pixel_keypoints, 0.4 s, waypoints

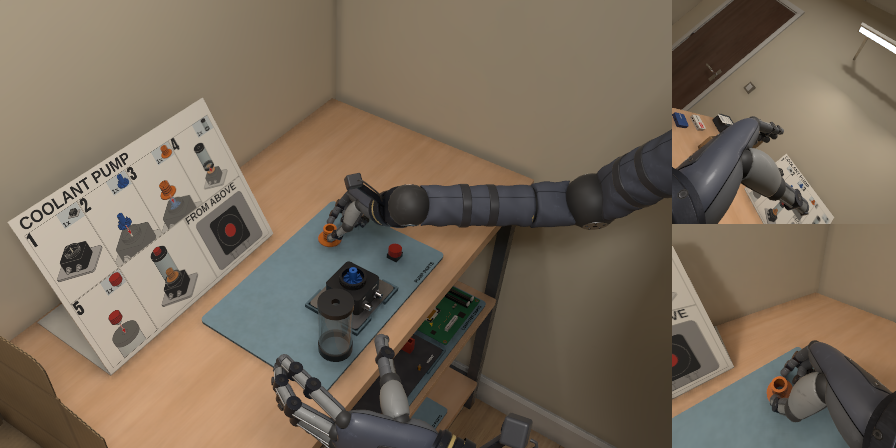R -7 7 1426, -61 60 53, -2 -68 74, 18, tips 15 23 124, 15 70 125, 6 43 74, -10 41 66, -21 39 59. L -1 141 781, -40 -70 59, 89 -14 44, 96, tips 15 12 123, 21 -106 124, 4 -106 125, -13 -107 122, -28 -104 102. Camera 1860, 0 -73 -68

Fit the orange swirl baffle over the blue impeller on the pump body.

R534450502496515503495498500t500503500i500497500m500500500r500500500l501500500 L548843500
